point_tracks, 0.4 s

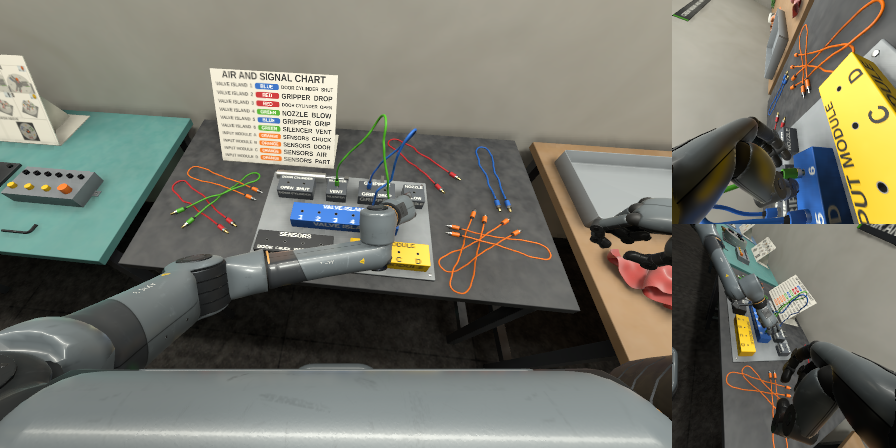R 474 45 451, 1 53 85, -64 -65 41, 10, tips 17 28 108, 26 65 109, 6 43 75, -13 40 66. L 157 -27 756, -16 -3 99, -92 36 -14, 26, tips 17 -26 124, 25 -68 124, 6 -69 125, -16 -87 121. Base. Head 0 57. Camera 715, 0 -54 -84
0: (693.0, 208.5, 0.349)
1: (622.4, 255.3, 0.445)
2: (603.5, 243.2, 0.457)
3: (0.017, 0.028, 0.108)
4: (0.026, 0.065, 0.109)
5: (0.006, 0.043, 0.075)
6: (-0.013, 0.040, 0.066)
10: (408.1, 213.0, 0.637)
11: (382.6, 216.4, 0.752)
12: (397.1, 210.6, 0.759)
13: (0.017, -0.026, 0.124)
14: (0.025, -0.068, 0.124)
15: (0.006, -0.069, 0.125)
16: (-0.016, -0.087, 0.121)
base: (0.000, 0.000, 0.000)
head: (-0.001, 0.999)

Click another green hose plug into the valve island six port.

0: (693.1, 208.7, 0.349)
1: (622.4, 255.4, 0.445)
2: (603.4, 243.1, 0.457)
3: (0.017, 0.028, 0.107)
4: (0.025, 0.064, 0.109)
6: (-0.013, 0.041, 0.066)
10: (411.4, 209.9, 0.625)
11: (384.5, 214.6, 0.740)
12: (398.6, 209.1, 0.747)
13: (0.017, -0.025, 0.124)
14: (0.026, -0.068, 0.124)
15: (0.006, -0.067, 0.125)
16: (-0.016, -0.080, 0.121)
